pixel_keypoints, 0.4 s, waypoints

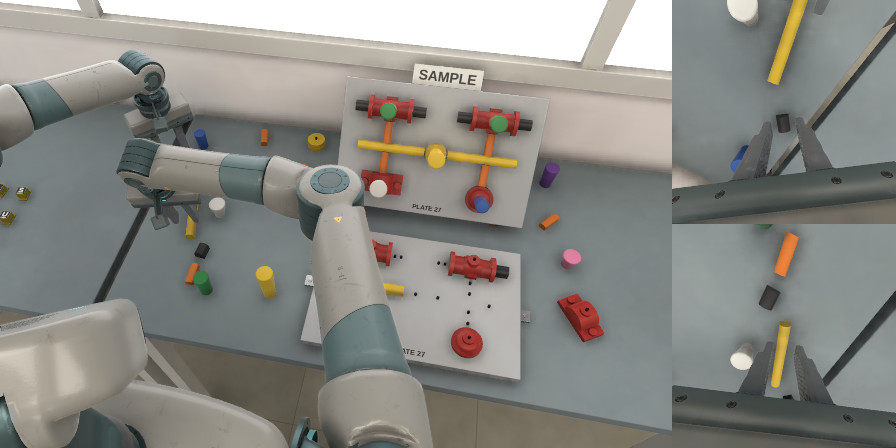R -327 -17 1131, 0 33 94, -100 7 -2, 33. L -372 -149 1227, 2 56 83, -85 45 -28, 37. Base. Camera 964, -2 -56 -83

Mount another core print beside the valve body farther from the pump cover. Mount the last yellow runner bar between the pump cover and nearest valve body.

R338468526366497523343499523 L332364523335424521357409521 B500500500
